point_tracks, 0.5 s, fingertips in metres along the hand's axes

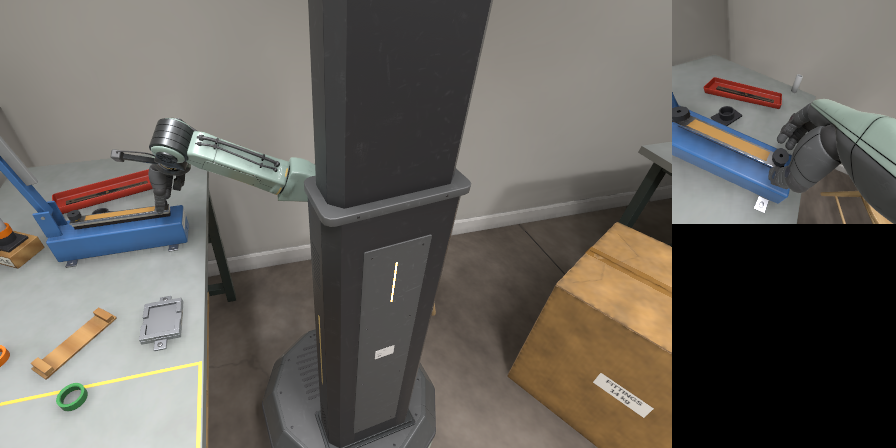R -432 -62 986, -30 77 56, -23 -63 75, 42, tips 19 25 149, 31 87 150, 8 86 150, -13 49 79. Base. Camera 1508, 0 -76 -65
0: (163.2, 155.7, 0.919)
1: (159.1, 205.3, 0.962)
2: (161.5, 190.7, 1.009)
3 thumb: (0.019, 0.025, 0.149)
4 index: (0.031, 0.087, 0.150)
5 middle: (0.008, 0.086, 0.150)
6 ring: (-0.013, 0.049, 0.079)
base: (0.000, 0.000, 0.000)

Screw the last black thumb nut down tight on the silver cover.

0: (163.5, 153.8, 0.927)
1: (159.5, 203.1, 0.971)
2: (161.9, 188.7, 1.017)
6 ring: (-0.013, 0.048, 0.080)
